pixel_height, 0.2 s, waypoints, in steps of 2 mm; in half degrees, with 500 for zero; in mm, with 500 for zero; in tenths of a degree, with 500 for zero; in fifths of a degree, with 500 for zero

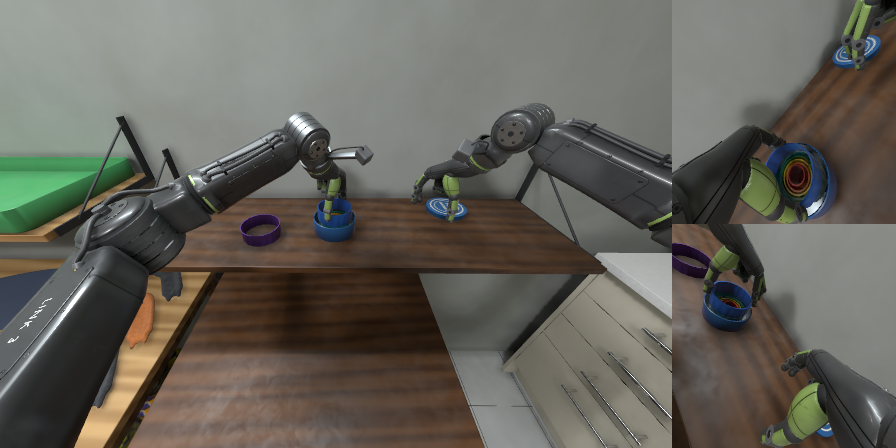R 232 277 463, 0 100 -1, -47 0 88, 83, tips 15 -2 124, 24 96 125, 6 96 125, -10 40 66, -22 39 59. L -3 299 502, 0 100 -1, -33 -1 -94, 85, tips 15 3 124, 23 -99 126, 6 -95 125, -10 -43 56, -22 -42 51. Base. Head 0 35. Camera 1444, 0 58 82, 100 0 0

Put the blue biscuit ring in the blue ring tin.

R432206584500500500499t500500500i500500500m500501500l500500500 L334207570500500500485t500491501i500500500m500505500r500500500l500500500 B500500500 E500501
